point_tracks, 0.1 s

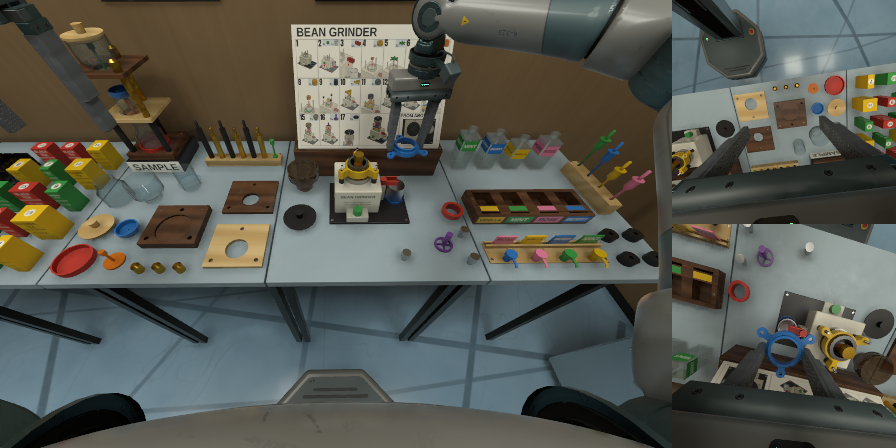R 176 -205 625, 0 61 79, -99 9 -7, 67. L -412 -152 362, 0 62 79, -100 1 -1, 128. Base. Camera 544, 0 -61 -79
0: (416.3, 94.2, 0.530)
1: (420.7, 141.4, 0.628)
2: (387.3, 143.7, 0.622)
10: (-42.0, 16.1, 0.267)
11: (5.8, 120.4, 0.361)
12: (106.9, 119.7, 0.363)
base: (0.000, 0.000, 0.000)

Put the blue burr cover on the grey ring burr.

0: (386.4, 86.2, 0.504)
1: (395.4, 137.5, 0.600)
2: (361.5, 138.4, 0.598)
10: (-42.3, 16.3, 0.267)
11: (5.8, 120.6, 0.361)
12: (106.8, 119.9, 0.362)
